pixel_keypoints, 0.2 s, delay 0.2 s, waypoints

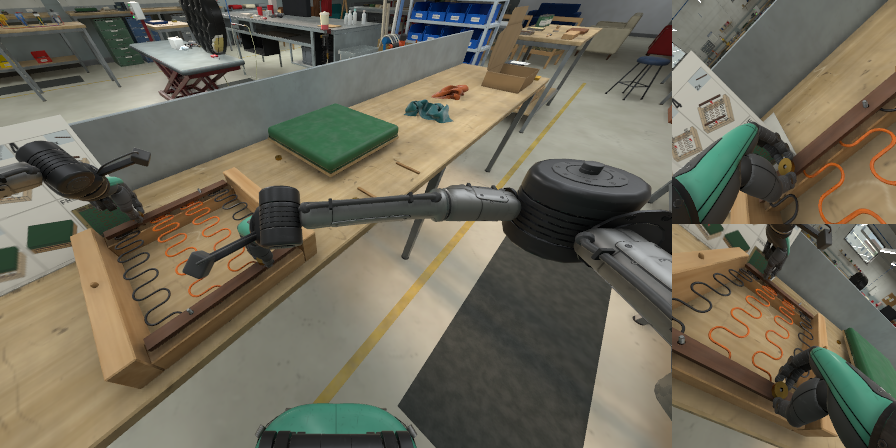R -150 70 463, -2 67 74, -64 -58 50, 16, tips 13 31 124, 24 64 125, 5 61 124, -10 41 57, -22 41 52. L -490 -23 550, -3 68 74, 63 58 -51, 16, tips 16 -32 124, 24 -62 125, 6 -64 125, -10 -41 58, -22 -41 52. Base. Head 0 38. Camera 467, 0 -68 -73

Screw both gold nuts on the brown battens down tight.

R408489498425554504428541496t504519494i498490497m500493497r499502499l500500501 L263425498298490503304481496t500481493i498509496m500511496r500499499l500500499 B500500500
